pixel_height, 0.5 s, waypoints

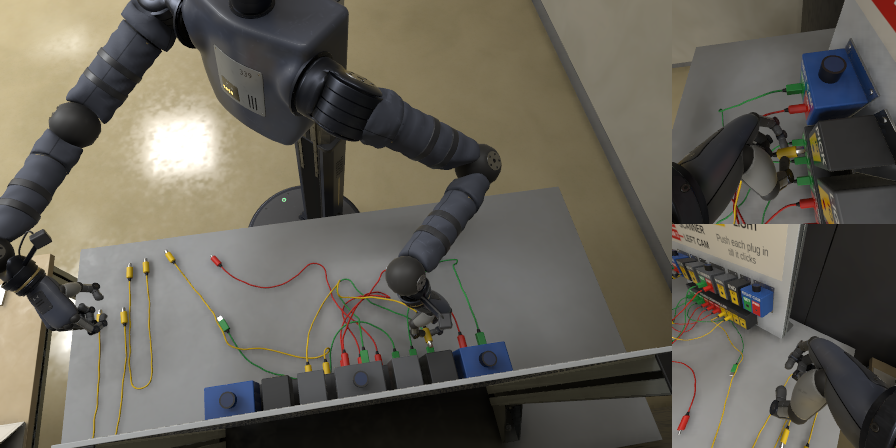R -471 881 203, 43 88 19, 39 0 -92, 16, tips 17 25 106, 17 69 108, 6 44 74, -10 40 66, -21 39 60. L 200 952 161, -15 85 -51, -86 -37 -36, 3, tips 16 -34 107, 23 -58 108, 6 -45 62, -10 -43 56, -22 -41 51. Base. Camera 1108, 1 91 41, 100 -1 0

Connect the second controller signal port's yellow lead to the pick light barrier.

R105309227499497501501t500500500i499500500m500500501r500500501l500500500 L424337150500500500497t503489493i498511493m500501501r500500500l500500500 B500500500
